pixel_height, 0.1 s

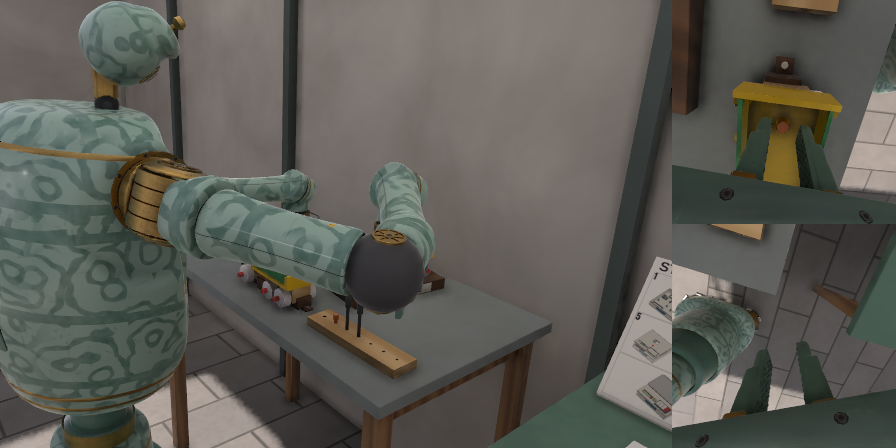R 109 436 891, 0 100 0, 93 0 -36, 26. L -82 559 1354, 0 100 0, -84 0 -54, 26. Base. Camera 658, 1 31 95, 100 -4 0

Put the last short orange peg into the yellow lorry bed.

R388308221 L301261125495500496503 B500500500
